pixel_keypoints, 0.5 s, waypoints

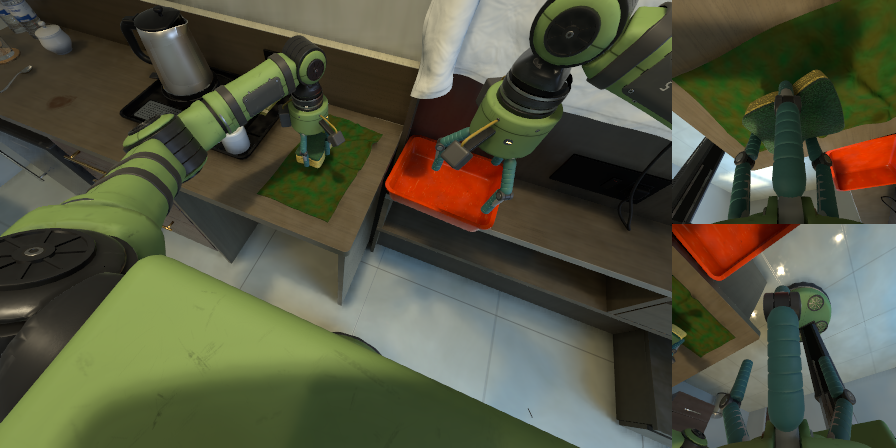R 215 -70 443, 0 49 87, 92 35 -20, 102. L -59 -181 700, 0 49 87, 37 -81 46, 60. Camera 586, 0 -49 -87

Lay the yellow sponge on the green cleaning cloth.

R675341500594414501674453499 L480357569488396556477424564
